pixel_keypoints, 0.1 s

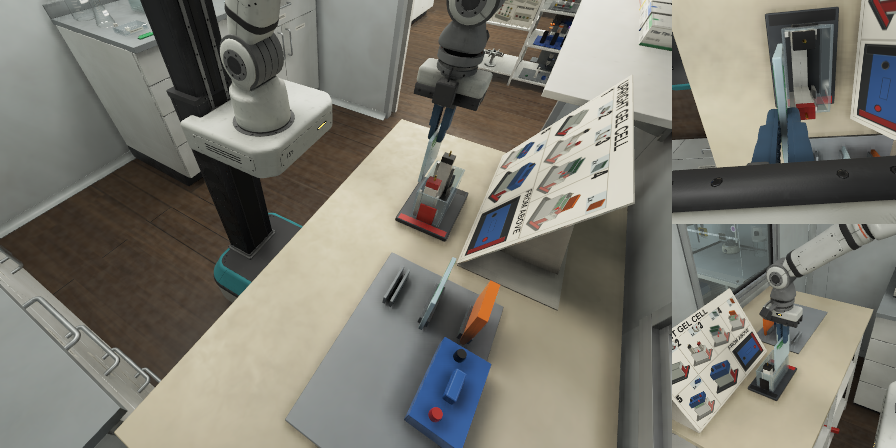R 194 -174 606, -1 65 76, 85 40 -33, 6. Base. Camera 550, 0 -65 -76

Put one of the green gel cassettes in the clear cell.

R620272508596364505606368508 B500500500
